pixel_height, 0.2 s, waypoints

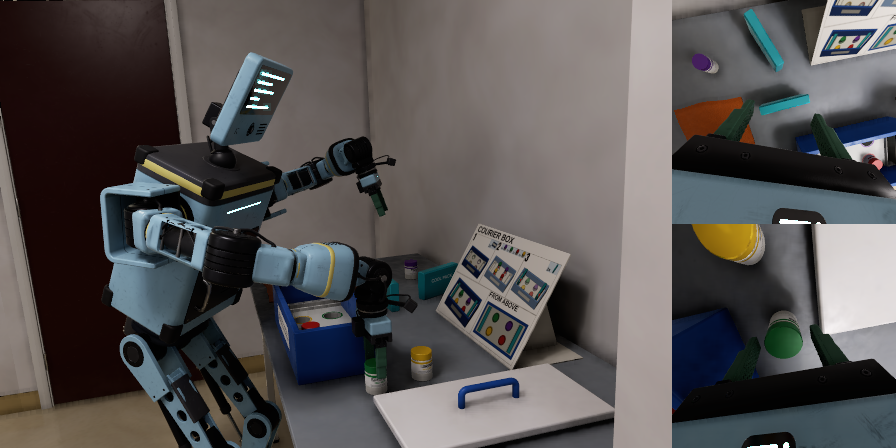R 55 528 1069, 0 100 0, 25 0 -97, 70. L 133 281 1650, 33 94 -7, -18 -1 -98, 80. Base. Camera 591, -1 19 98, 100 6 0

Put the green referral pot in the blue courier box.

R375366059500501501500 L382209310 B500500500
